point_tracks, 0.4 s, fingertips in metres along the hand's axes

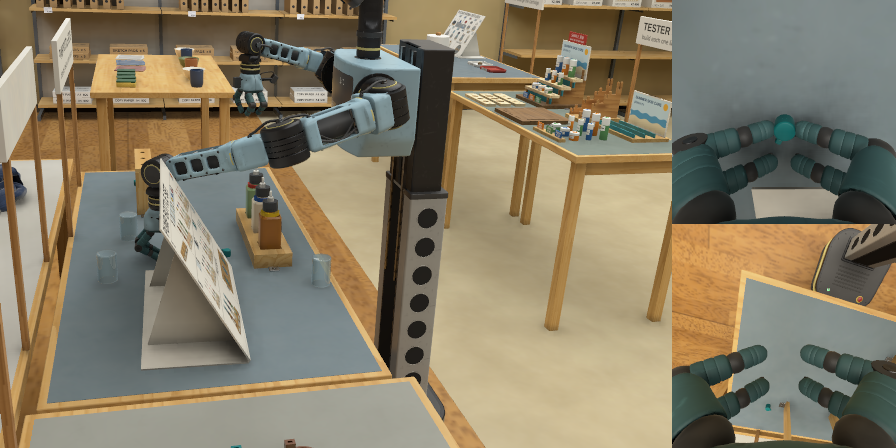R -264 -329 2325, -5 93 35, 50 33 -80, 28, tips 19 -22 109, 19 22 109, -19 22 109, -19 -22 109. L -406 86 1788, -5 93 35, 98 -3 20, 15, tips 19 16 109, 19 -15 109, -19 -14 109, -19 14 109. Base. Camera 728, 5 -93 -35
0: (249.2, 76.4, 2.283)
1: (245.6, 114.0, 2.344)
2: (252.1, 117.4, 2.306)
3 thumb: (0.019, -0.022, 0.109)
4 index: (0.019, 0.022, 0.109)
5 middle: (-0.019, 0.022, 0.109)
6 ring: (-0.019, -0.022, 0.109)
10: (161.0, 211.5, 1.745)
11: (170.4, 259.0, 1.791)
12: (155.1, 259.6, 1.784)
13 thumb: (0.019, 0.016, 0.109)
14 index: (0.019, -0.015, 0.109)
15 middle: (-0.019, -0.014, 0.109)
16 ring: (-0.019, 0.014, 0.109)
base: (0.000, 0.000, 0.000)

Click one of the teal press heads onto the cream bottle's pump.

0: (249.1, 76.5, 2.282)
1: (245.5, 114.0, 2.344)
2: (252.0, 117.4, 2.306)
10: (161.0, 211.7, 1.745)
11: (167.1, 259.3, 1.790)
12: (158.4, 259.7, 1.786)
13 thumb: (0.019, 0.010, 0.105)
14 index: (0.019, -0.006, 0.103)
15 middle: (-0.019, -0.006, 0.104)
16 ring: (-0.019, 0.006, 0.104)
